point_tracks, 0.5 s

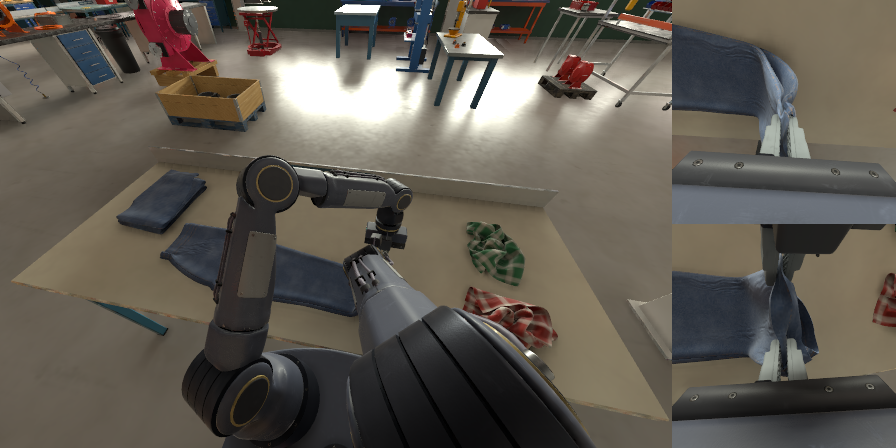R 115 173 628, 26 41 88, 96 1 -29, 7. L 135 110 689, -4 81 58, 98 15 -13, 8. Base. Head 11 49. Camera 1582, 0 -66 -75
0: (371.0, 276.4, 0.523)
1: (371.3, 284.5, 0.632)
2: (381.1, 285.3, 0.624)
10: (385.9, 227.5, 0.619)
11: (383.6, 259.5, 0.687)
12: (374.5, 258.0, 0.691)
base: (0.000, 0.000, 0.000)
head: (0.200, 0.851)

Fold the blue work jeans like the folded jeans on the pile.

0: (372.0, 276.6, 0.522)
1: (372.5, 284.7, 0.631)
2: (381.5, 285.5, 0.624)
10: (386.7, 227.5, 0.619)
11: (383.9, 259.6, 0.687)
12: (375.6, 258.1, 0.690)
base: (0.000, 0.018, 0.000)
